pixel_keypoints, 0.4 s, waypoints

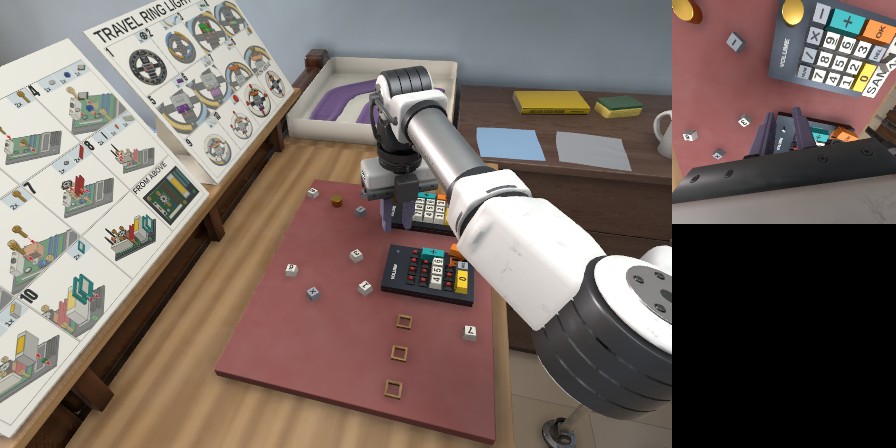R 103 -3 660, 6 75 66, 98 -17 10, 24. Camera 1387, -6 -74 -67

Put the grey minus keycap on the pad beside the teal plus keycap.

R525379615517470592535456612
